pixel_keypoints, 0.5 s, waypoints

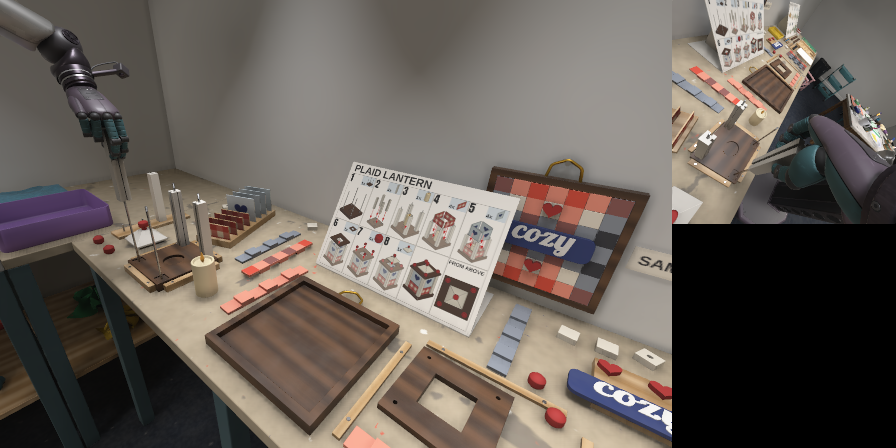R -497 -161 706, -5 92 39, 82 27 -51, 19, tips 16 30 125, 24 64 125, 6 63 126, -10 43 56, -22 41 51. Base. Camera 466, 4 -91 -41

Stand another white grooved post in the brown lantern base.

R277372555286449546290451558t502520494i499492497m500489495r500500500l500500500 B500500500
